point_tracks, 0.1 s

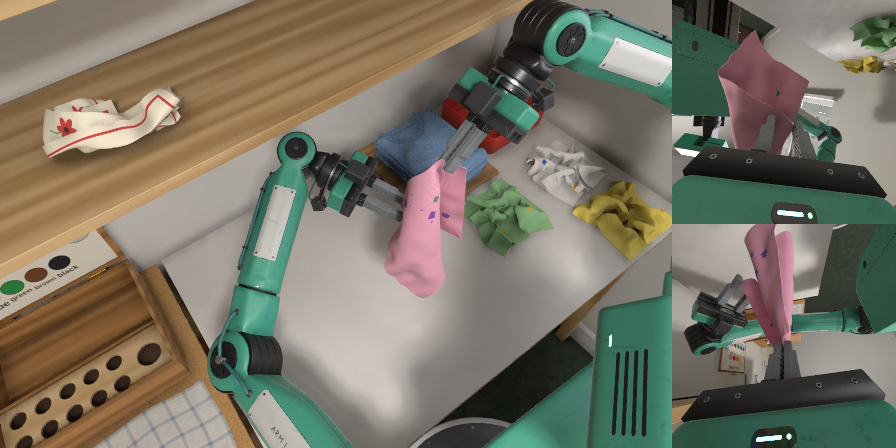R 165 -90 676, -54 76 37, 57 65 -51, 3. L 115 -30 831, 89 46 -7, 43 -75 51, 26. Base. Camera 938, -7 -58 -81
0: (503.5, 89.6, 0.631)
1: (442.9, 156.5, 0.681)
2: (453.6, 165.6, 0.670)
10: (340.0, 176.3, 0.840)
11: (404.0, 197.2, 0.843)
12: (394.9, 215.9, 0.819)
base: (0.000, 0.000, 0.000)

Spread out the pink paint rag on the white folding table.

0: (503.4, 89.6, 0.631)
1: (443.4, 157.0, 0.680)
2: (452.9, 165.0, 0.670)
10: (340.1, 176.3, 0.840)
11: (404.1, 197.2, 0.843)
12: (394.9, 215.9, 0.819)
